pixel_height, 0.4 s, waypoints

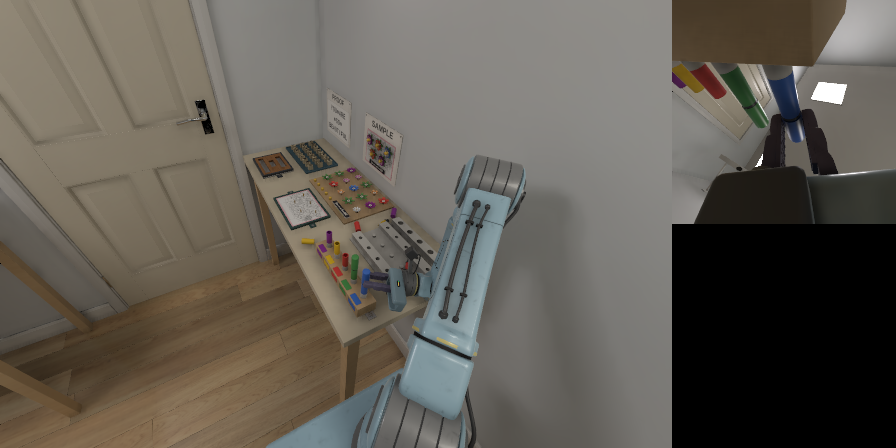R 82 579 451, -98 -18 5, -5 0 -100, 18. Camera 664, 0 66 75, 100 0 0

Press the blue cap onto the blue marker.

R367273098501500498493
